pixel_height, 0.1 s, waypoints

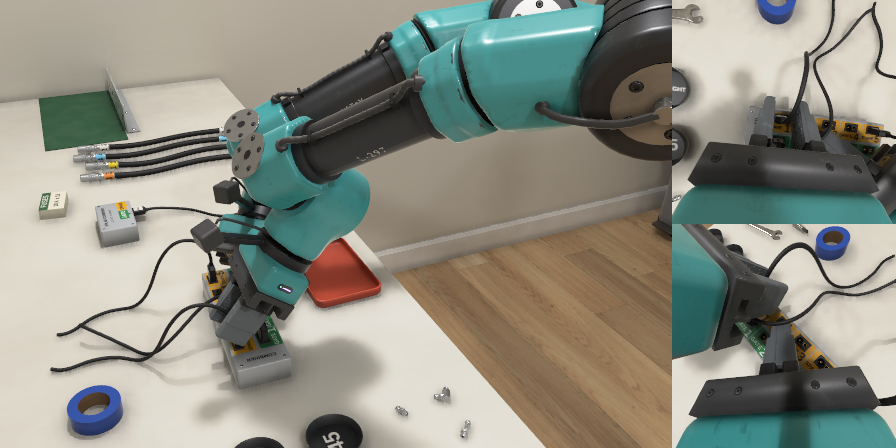R -118 498 674, -22 53 -82, -97 -1 25, 0. L -117 487 608, -57 79 -22, -36 0 93, 23. Camera 551, 1 50 87, 100 -1 0

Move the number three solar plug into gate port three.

R240309033502500498501 L228328055500500501501
